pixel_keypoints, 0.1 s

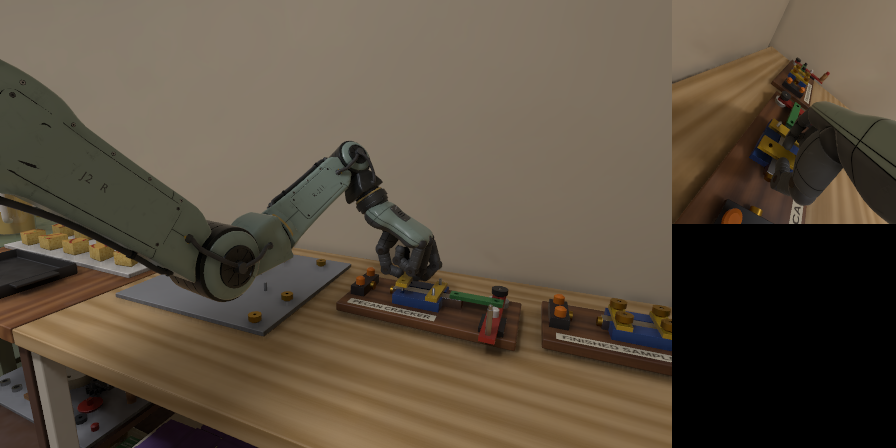R 143 115 804, 1 97 25, 89 11 -45, 7, tips 23 37 128, 25 73 130, 8 54 76, -14 51 67. Base. Camera 362, 0 -97 -24

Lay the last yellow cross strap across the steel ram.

R572501501565585499574588503t501510496i501490495m500500500r500500500
